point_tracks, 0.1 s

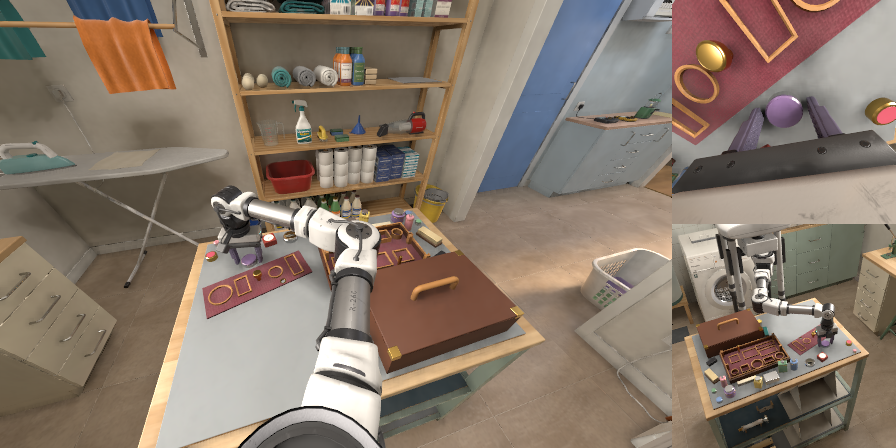R -283 114 727, -1 78 62, -99 6 -9, 62. Base. Camera 569, 0 -78 -62
0: (238.1, 229.9, 0.652)
1: (260.8, 257.1, 0.730)
2: (234.8, 259.1, 0.723)
base: (0.000, 0.000, 0.000)

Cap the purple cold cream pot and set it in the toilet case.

0: (238.1, 229.9, 0.651)
1: (256.7, 257.4, 0.729)
2: (238.8, 258.8, 0.724)
